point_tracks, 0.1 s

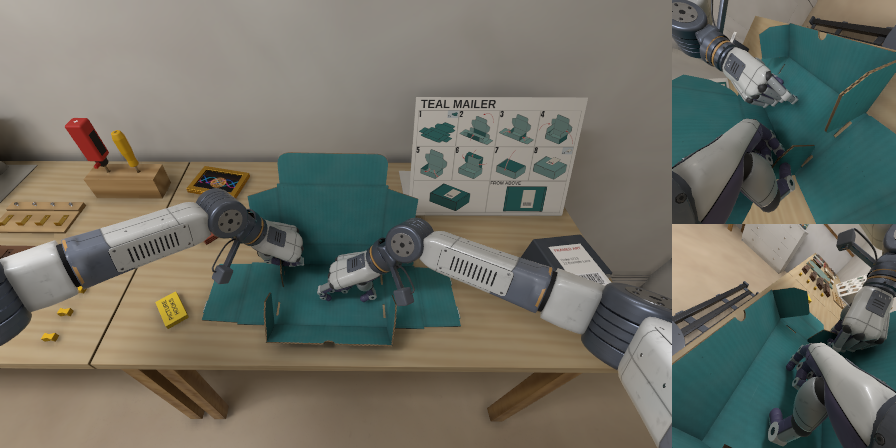R 21 165 721, -4 66 75, -100 -3 -2, 41, tips 15 9 112, 15 85 116, 6 44 74, -9 40 66, -21 39 60. L -117 88 743, -11 42 90, -99 -12 -7, 0, tips 18 -35 106, 19 -50 107, 7 -45 63, -10 -43 56, -22 -42 51. Base. Head 0 48. Camera 652, 0 -67 -74
0: (348.3, 267.5, 0.631)
1: (358.5, 298.8, 0.722)
2: (330.9, 297.9, 0.720)
3: (0.015, 0.009, 0.112)
4: (0.015, 0.085, 0.116)
5: (0.006, 0.044, 0.074)
6: (-0.009, 0.040, 0.066)
7: (-0.021, 0.039, 0.060)
10: (281.4, 242.8, 0.635)
11: (278.7, 261.6, 0.742)
12: (287.6, 262.6, 0.743)
13: (0.018, -0.035, 0.106)
14: (0.019, -0.050, 0.107)
15: (0.007, -0.045, 0.063)
16: (-0.010, -0.043, 0.056)
17: (-0.022, -0.042, 0.051)
base: (0.000, 0.000, 0.000)
head: (0.002, 0.838)

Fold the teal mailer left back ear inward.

0: (347.8, 270.6, 0.643)
1: (360.2, 301.3, 0.731)
2: (332.1, 300.8, 0.732)
3: (0.015, 0.009, 0.113)
4: (0.014, 0.088, 0.119)
5: (0.005, 0.044, 0.074)
6: (-0.010, 0.040, 0.066)
7: (-0.021, 0.040, 0.060)
10: (282.9, 250.6, 0.648)
11: (279.5, 269.3, 0.754)
12: (288.3, 270.4, 0.755)
13: (0.020, -0.053, 0.096)
14: (0.023, -0.036, 0.096)
16: (-0.010, -0.042, 0.056)
